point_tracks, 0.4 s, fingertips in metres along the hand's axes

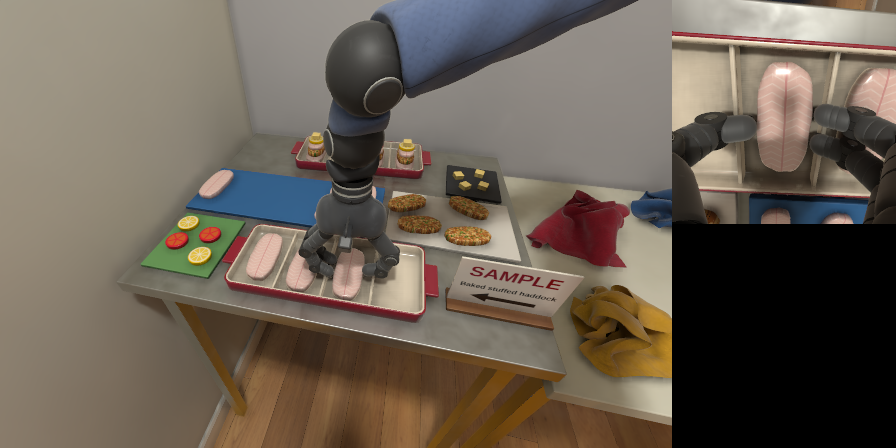R 24 86 578, 0 75 66, -98 -13 15, 50, tips 0 -36 160, 15 36 163, -15 36 163. Base. Head -2 41. Camera 476, 0 -75 -66
0: (349.8, 220.6, 0.499)
1: (366.5, 271.9, 0.573)
2: (329.7, 266.0, 0.584)
3 thumb: (0.000, -0.036, 0.160)
4 index: (0.015, 0.036, 0.163)
5 middle: (-0.015, 0.036, 0.163)
base: (0.000, 0.000, 0.000)
head: (-0.040, 0.723)

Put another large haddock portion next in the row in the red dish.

0: (338.5, 198.8, 0.493)
1: (378.0, 256.7, 0.561)
2: (299.7, 244.9, 0.584)
3 thumb: (0.000, -0.076, 0.176)
4 index: (0.015, 0.081, 0.178)
5 middle: (-0.015, 0.082, 0.177)
